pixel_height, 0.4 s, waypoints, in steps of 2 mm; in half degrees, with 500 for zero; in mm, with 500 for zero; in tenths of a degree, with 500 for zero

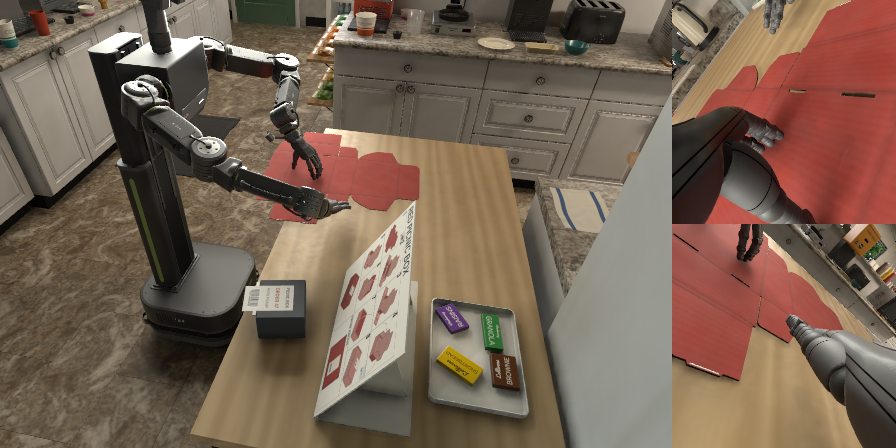R -6 858 1053, 7 99 13, 47 -14 87, 22, tips 47 87 63, 22 119 83, 4 124 91, -15 122 81, -33 103 71. L -88 864 1340, 2 100 0, -78 1 62, 81, tips 13 11 103, 18 -89 104, 3 -90 105, -11 -90 102, -24 -88 86. Base. Camera 1757, 2 63 77, 100 -3 0

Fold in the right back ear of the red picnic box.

R325229435500500500501t499501500i500502497m500505494r500499501l500500500 L302171446496500475500t500500500i500500500m500500501 B500500500
